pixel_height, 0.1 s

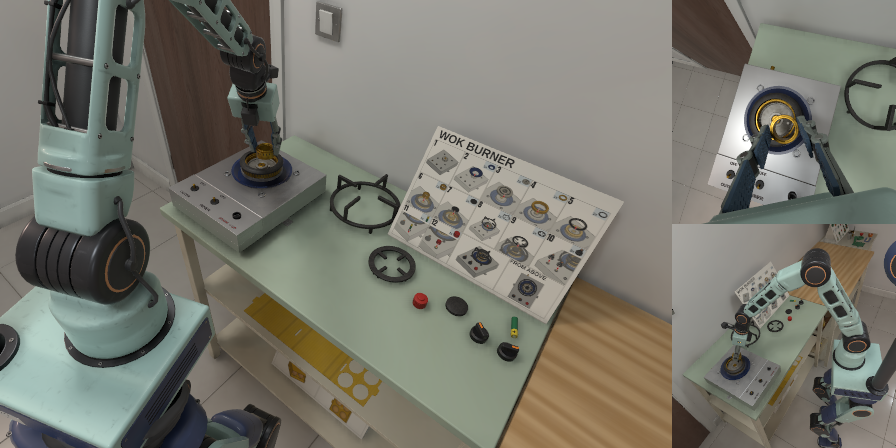R -140 557 880, 5 94 34, 99 0 -15, 46. Base. Camera 739, 5 68 73, 100 -7 0

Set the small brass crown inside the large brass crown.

R259143169501489500491 B500500500
